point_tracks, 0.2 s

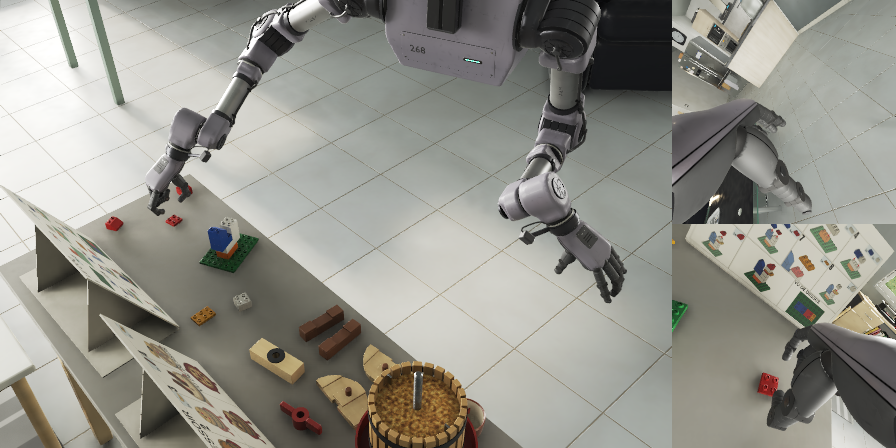R -423 -43 1876, 6 75 66, -76 46 -46, 28, tips 15 17 109, 24 76 110, 5 43 74, -11 40 66, -27 38 60. L 515 120 1516, 20 66 72, -72 -40 56, 96, tips 15 12 123, 26 -105 124, 5 -106 125, -16 -106 122, -40 -102 103. Base. Camera 1212, -5 -76 -65
0: (160.1, 169.1, 1.797)
1: (178.1, 202.2, 1.887)
2: (162.0, 210.6, 1.865)
3: (0.015, 0.017, 0.109)
4: (0.024, 0.076, 0.110)
5: (0.005, 0.043, 0.074)
6: (-0.011, 0.040, 0.066)
7: (-0.027, 0.038, 0.060)
10: (585.9, 243.9, 1.429)
11: (558.2, 268.7, 1.549)
12: (609.3, 293.5, 1.484)
13: (0.015, 0.012, 0.123)
14: (0.026, -0.105, 0.124)
15: (0.005, -0.106, 0.125)
16: (-0.016, -0.106, 0.122)
17: (-0.040, -0.102, 0.103)
base: (0.000, 0.000, 0.000)

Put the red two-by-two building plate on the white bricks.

0: (158.2, 169.1, 1.809)
1: (175.9, 201.7, 1.900)
2: (160.3, 210.5, 1.877)
3: (0.016, 0.016, 0.108)
4: (0.023, 0.076, 0.110)
5: (0.005, 0.044, 0.075)
7: (-0.027, 0.037, 0.059)
